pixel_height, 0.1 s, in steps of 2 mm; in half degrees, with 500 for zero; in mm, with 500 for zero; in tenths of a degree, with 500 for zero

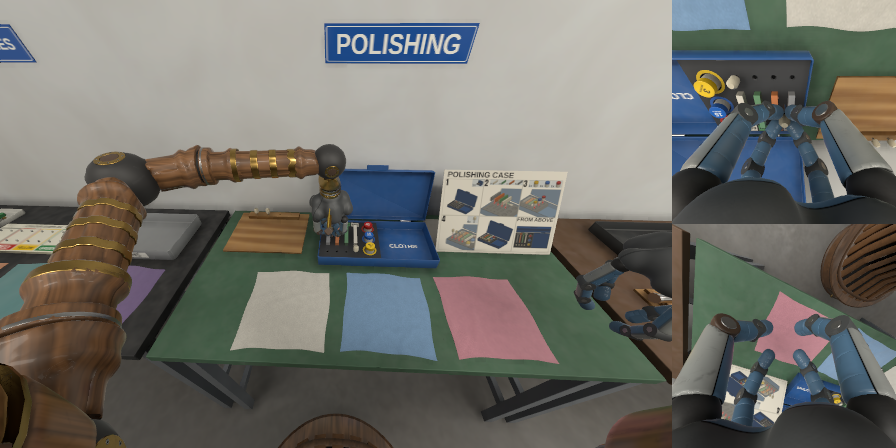R 540 415 219, 0 100 0, -93 0 38, 50, tips 0 -35 179, 34 0 179, 0 34 179, -34 0 179. L -16 523 566, 0 98 21, -73 14 -67, 12, tips 0 16 179, 15 0 179, 0 -16 179, -18 1 178. Base. Camera 1494, 0 66 75, 100 0 0

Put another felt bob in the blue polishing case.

R612308540500500500501i500500500m500500500r500500500 L340232485500500500488t500492496i486500492m500512494r512499494 B500500500
